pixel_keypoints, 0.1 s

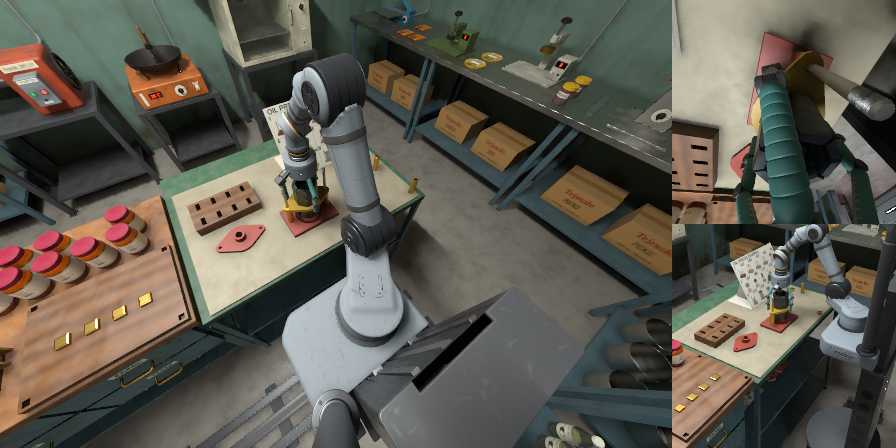R -111 -96 830, -1 55 83, 100 -4 4, 120. Base. Camera 746, 0 -55 -83

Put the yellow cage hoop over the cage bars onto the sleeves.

R466424500449461500490459500 B500500500
